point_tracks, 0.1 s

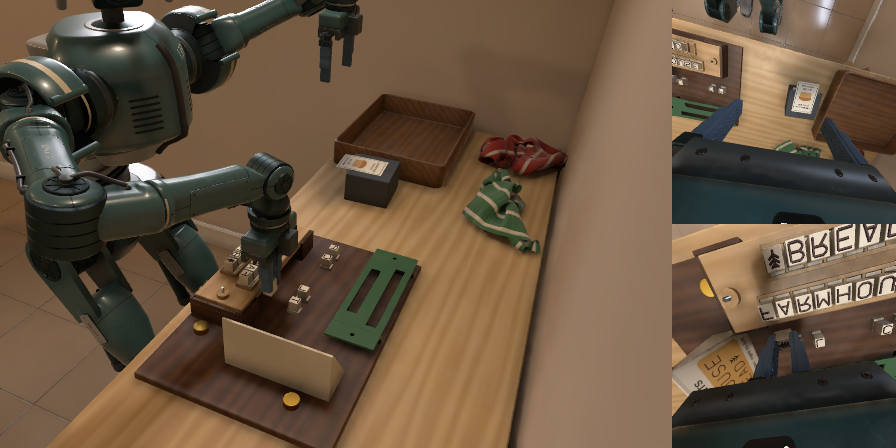R -114 100 974, -5 83 56, 39 -49 78, 17. L 1 -332 1184, -6 83 55, 38 -49 78, 110. Base. Camera 715, 6 -83 -55
0: (268.8, 223.0, 0.907)
1: (264.5, 286.1, 0.960)
2: (274.7, 274.1, 0.988)
10: (339.2, 7.9, 1.117)
11: (346.8, 58.9, 1.234)
12: (323.4, 75.7, 1.133)
base: (0.000, 0.000, 0.000)

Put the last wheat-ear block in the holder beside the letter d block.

0: (268.0, 199.5, 0.897)
1: (265.4, 262.0, 0.955)
2: (272.2, 256.2, 0.970)
10: (339.0, 7.9, 1.117)
11: (346.7, 58.8, 1.234)
12: (323.3, 75.7, 1.133)
